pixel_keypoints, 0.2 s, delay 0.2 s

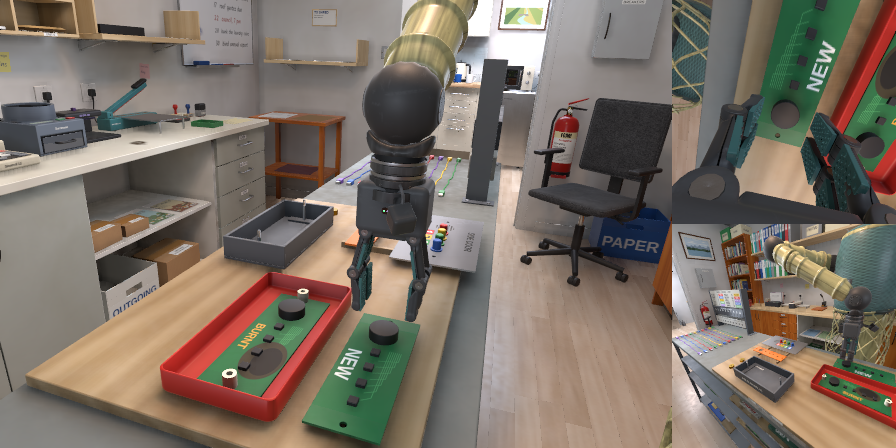R 65 88 576, -3 94 34, -94 -14 30, 53. Camera 367, 3 -94 -34

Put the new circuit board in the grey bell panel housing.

R555507524576648523521631522
